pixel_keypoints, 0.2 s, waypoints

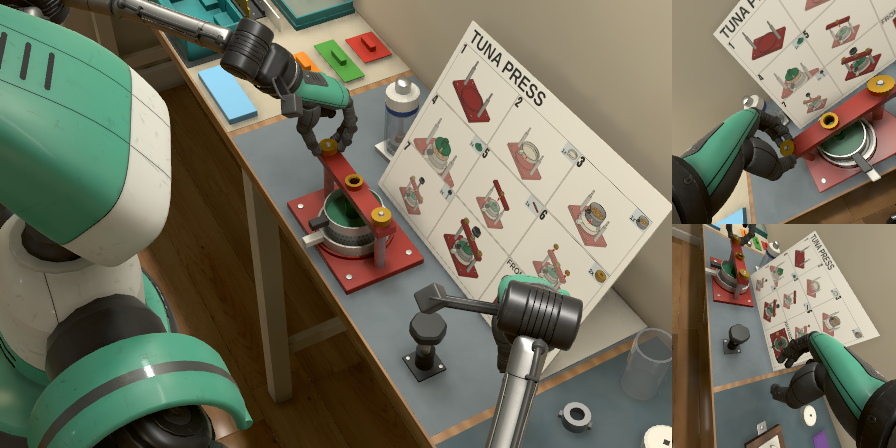R 196 139 1052, 1 68 73, 22 -71 66, 34, tips 15 22 124, 23 71 126, 6 71 125, -10 40 66, -21 39 60. L -14 -119 1357, 1 68 74, -90 32 -28, 18, tips 17 -30 124, 25 -65 125, 6 -63 125, -10 -41 58, -22 -41 53. Base. Camera 1041, -1 -68 -74

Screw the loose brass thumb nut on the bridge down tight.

R683581500667706501671654498t500499500m500500499r500501499l501500499 L489284499482379503498379495t501468486i496516494m499515493r500499498l500500499 B500500500
